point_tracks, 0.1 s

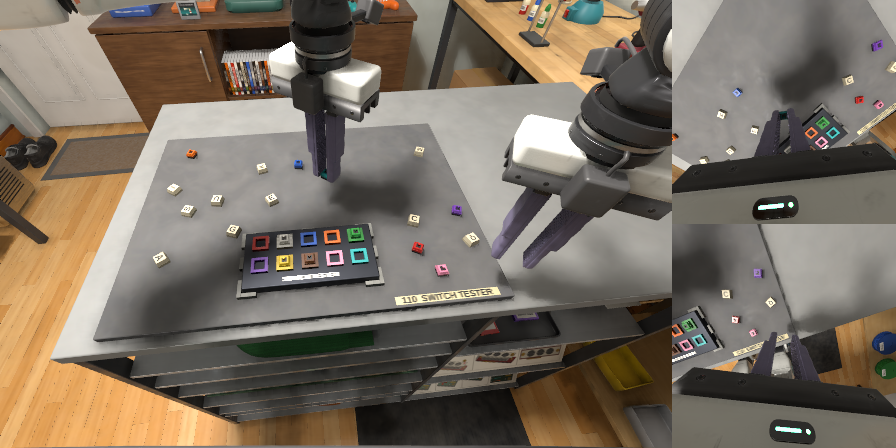R 227 34 384, 0 62 79, 92 30 -23, 26. L -14 -86 478, 0 62 79, 85 42 -33, 15. Base. Head 0 52. Camera 412, 0 -62 -79
0: (573.6, 181.3, 0.290)
1: (495.3, 244.2, 0.390)
2: (534.3, 256.1, 0.379)
10: (323.5, 96.0, 0.383)
11: (335.2, 172.4, 0.472)
12: (316.5, 164.3, 0.483)
base: (0.000, 0.000, 0.000)
head: (0.000, 0.906)

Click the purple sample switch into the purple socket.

0: (568.8, 177.6, 0.294)
1: (492.6, 240.8, 0.394)
2: (531.1, 252.4, 0.383)
10: (324.9, 98.5, 0.380)
11: (335.8, 175.0, 0.468)
12: (318.8, 167.0, 0.480)
